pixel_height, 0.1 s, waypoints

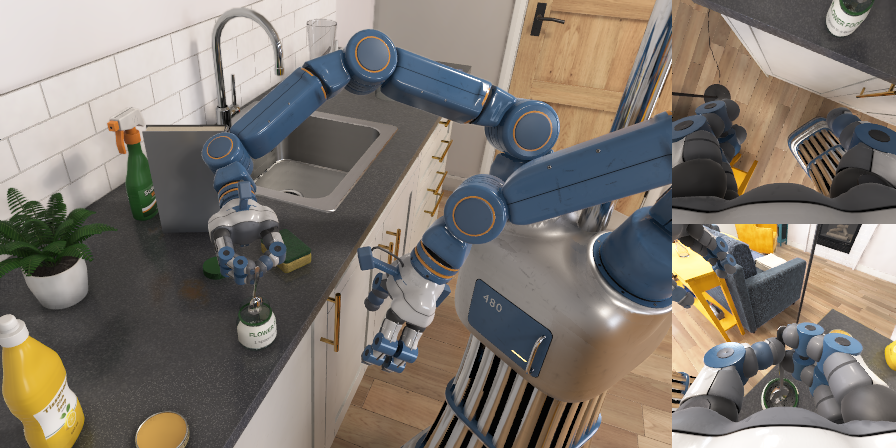R -112 492 594, 29 38 -88, -95 0 -31, 0, tips 0 -11 107, 15 8 111, -15 8 112. L 72 509 497, -47 88 -2, -4 0 100, 81, tips 0 53 116, 15 -51 118, -15 -51 118. Camera 662, 1 57 82, 100 -2 0

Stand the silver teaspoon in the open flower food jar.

R253277151501499501500t500503498i500498499m500498499 L379325153500500500501t500500500i500500500m500499500
